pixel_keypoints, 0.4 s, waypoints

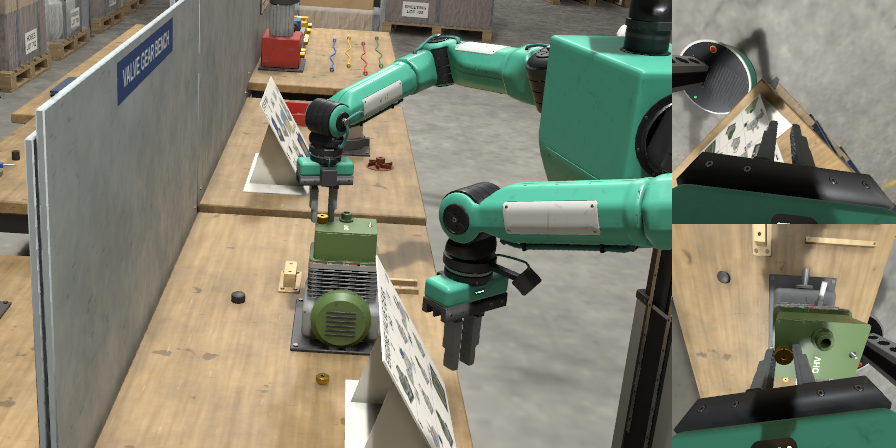R -28 -17 2064, -6 94 34, 97 -2 22, 25. L 167 181 1349, -5 94 34, -81 16 -56, 19. Base. Camera 933, 6 -94 -34

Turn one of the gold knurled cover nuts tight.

R489404500473483507499491492 L630576500 B500500500
